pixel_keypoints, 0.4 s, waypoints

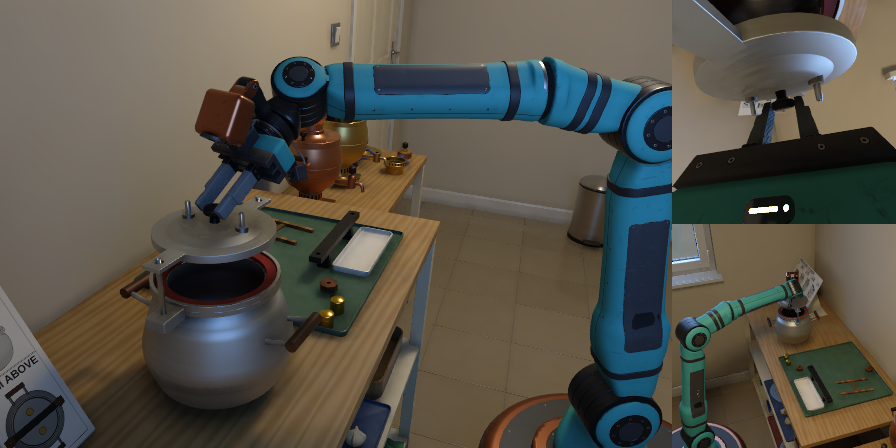R -169 -26 765, -51 78 -36, 80 28 -53, 29. Camera 601, 4 -91 -42

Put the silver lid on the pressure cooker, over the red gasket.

R426401514374492505384499525
